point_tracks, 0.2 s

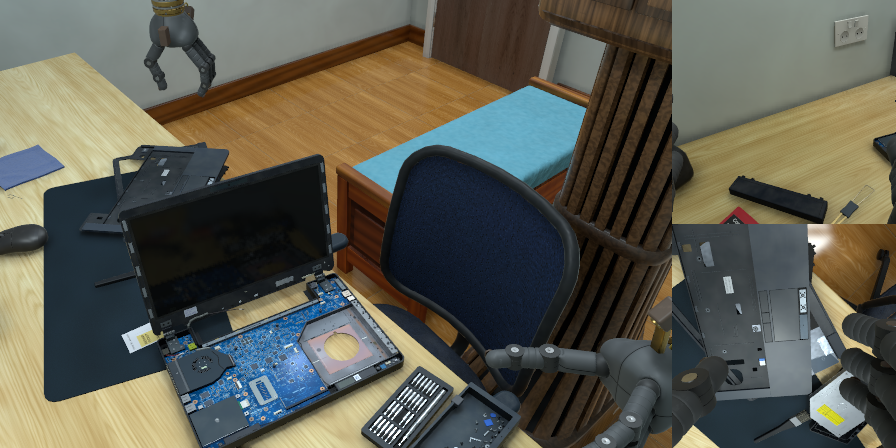R -314 -289 1184, 1 78 62, 99 5 -8, 71, tips 0 -45 145, 23 43 147, 0 43 147, -23 43 147. L 191 174 539, -96 22 -16, -24 -45 86, 126, tips 0 76 145, 23 -74 147, 0 -74 147, -23 -74 147. Camera 1513, 0 -78 -63
0: (171.3, 24.1, 1.110)
1: (160.8, 81.7, 1.188)
2: (203.7, 83.1, 1.181)
3: (0.000, -0.045, 0.145)
4: (0.023, 0.043, 0.147)
5: (0.000, 0.043, 0.147)
6: (-0.023, 0.043, 0.147)
10: (652.0, 375.5, 0.558)
11: (501.2, 358.1, 0.601)
12: (588.4, 473.2, 0.476)
13: (0.000, 0.076, 0.145)
14: (0.023, -0.074, 0.147)
15: (0.000, -0.074, 0.147)
16: (-0.023, -0.074, 0.147)

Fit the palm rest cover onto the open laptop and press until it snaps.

0: (171.8, 28.0, 1.114)
1: (161.3, 85.0, 1.193)
2: (204.2, 86.5, 1.185)
4: (0.023, 0.044, 0.147)
5: (0.000, 0.044, 0.147)
6: (-0.023, 0.044, 0.147)
10: (651.5, 375.2, 0.558)
11: (500.7, 357.8, 0.601)
12: (587.8, 472.9, 0.475)
